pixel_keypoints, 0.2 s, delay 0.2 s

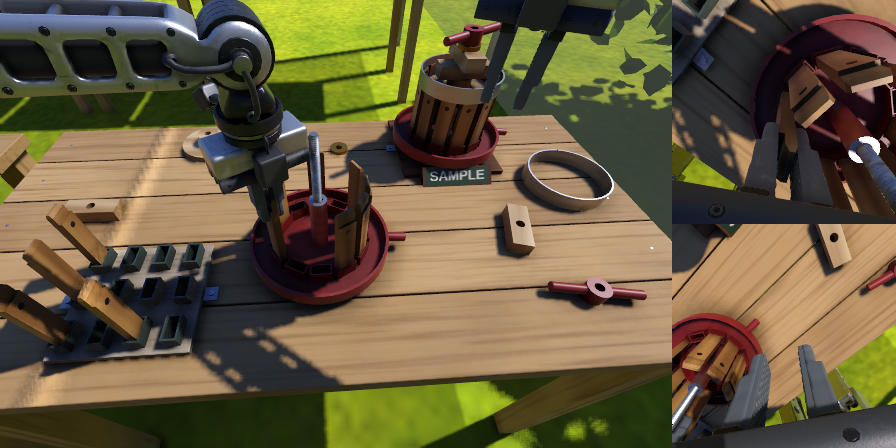R 194 -150 366, 0 66 75, 90 33 -29, 25. L -91 -21 440, 0 66 75, 83 -42 37, 11. Base. Head -3 49. Camera 466, 0 -65 -76

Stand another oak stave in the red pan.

R723121500 L419378527441481517428490527 B500500500 E499500
